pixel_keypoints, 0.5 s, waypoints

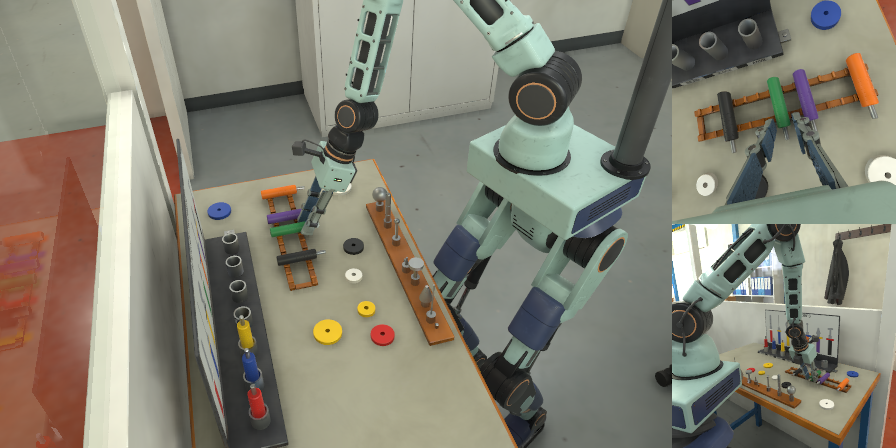R -64 -8 1371, -37 75 55, -23 -65 72, 31. Base. Camera 946, -4 -74 -67

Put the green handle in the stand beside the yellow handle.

R490431500472498508470489492 B500500500
